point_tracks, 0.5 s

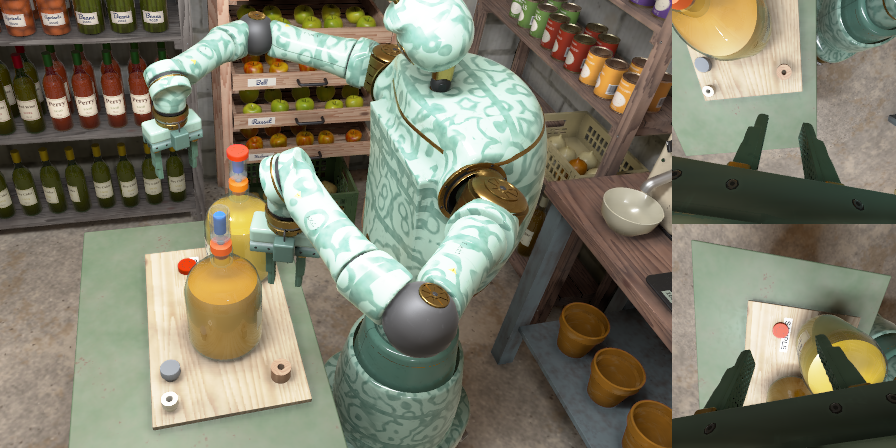R -344 -124 1311, -10 71 70, 80 -36 48, 66. L -85 88 1025, -8 75 66, 99 11 0, 34. Base. Camera 1068, 8 -75 -66
0: (170.6, 119.5, 1.227)
1: (156.4, 171.9, 1.290)
2: (193.7, 159.5, 1.332)
10: (286.4, 222.1, 0.946)
11: (300.5, 277.2, 1.025)
12: (268.4, 273.8, 1.025)
base: (0.000, 0.000, 0.000)

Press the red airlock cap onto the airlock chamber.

0: (157.7, 159.5, 1.255)
1: (145.2, 199.8, 1.340)
2: (184.9, 201.9, 1.345)
10: (293.4, 231.0, 0.952)
11: (307.2, 285.1, 1.031)
12: (275.2, 281.8, 1.031)
